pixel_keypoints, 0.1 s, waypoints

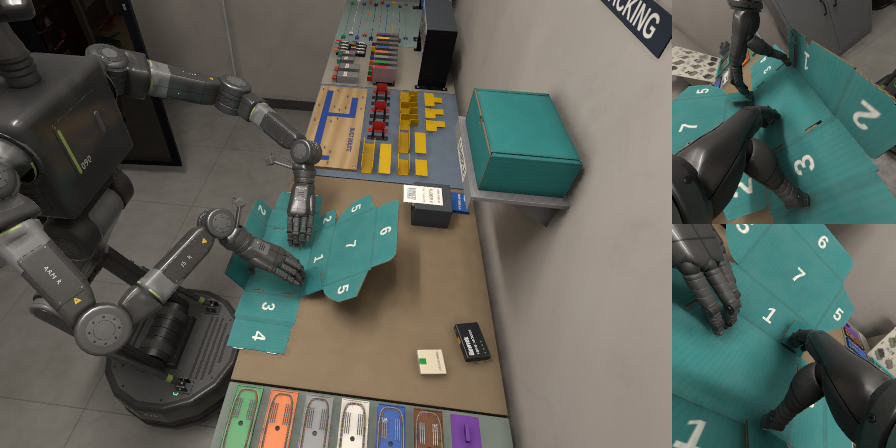R -155 130 1056, 7 70 71, 99 6 -15, 96, tips 14 -19 119, 21 116 118, 4 116 120, -12 117 116, -28 113 96. L -114 9 1194, -2 71 71, 13 -70 70, 96, tips 17 22 117, 21 -116 119, 4 -116 119, -12 -116 116, -28 -113 96. Base. Camera 1733, 2 -69 -72

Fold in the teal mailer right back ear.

R431535488418581485462579495t504495498i499500500m500500500r500500500l500500500 L458463510463487510456529512t500494503i500500500m499503503l500500500 B500500500
